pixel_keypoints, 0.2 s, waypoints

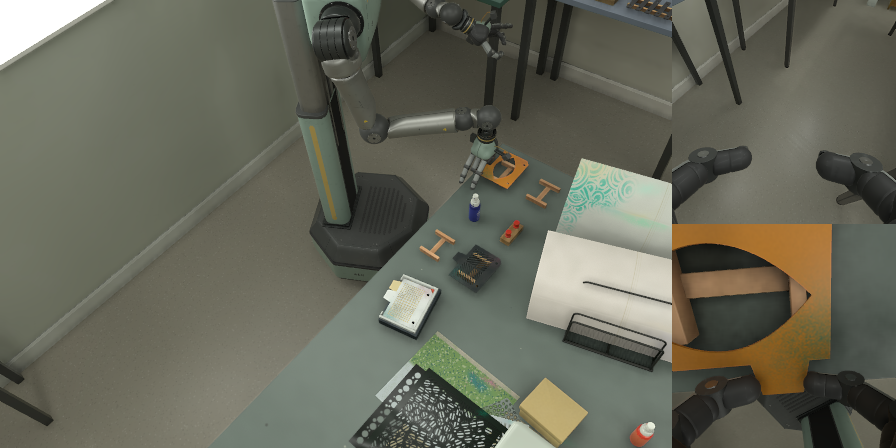R 505 -192 1924, 14 58 80, -68 64 -35, 28, tips 0 -25 129, 23 93 137, 0 21 130, -23 92 137. L 606 -629 2020, 86 46 21, -31 80 -52, 43, tips 0 31 129, 23 -102 129, 0 -30 131, -23 -102 129. Base. Camera 2293, -15 -59 -80

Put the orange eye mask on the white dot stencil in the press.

R650372485650405483645413486t500502499i500498501m500498499r500499501 L639212500t500500500i500500500m500500500r500500500 B500500500
